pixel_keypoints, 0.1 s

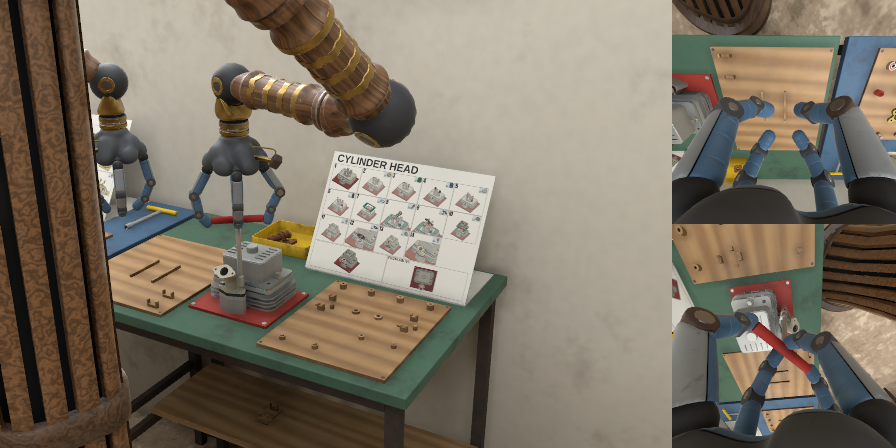R -205 -12 1649, -1 93 36, -99 5 -14, 103, tips 0 -61 178, 14 0 178, 0 62 178, -13 0 178. L -493 -45 1817, 0 93 36, -96 10 -26, 46, tips 0 33 179, 33 0 179, 0 -33 179, -33 0 179. Base. Camera 807, 0 -93 -36

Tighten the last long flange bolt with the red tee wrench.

R399411500428491500376494501t501530491i466500475m501459487r531500477 L281394500270471499303467500t500500500i501500500m500500500r500500500 B500500500
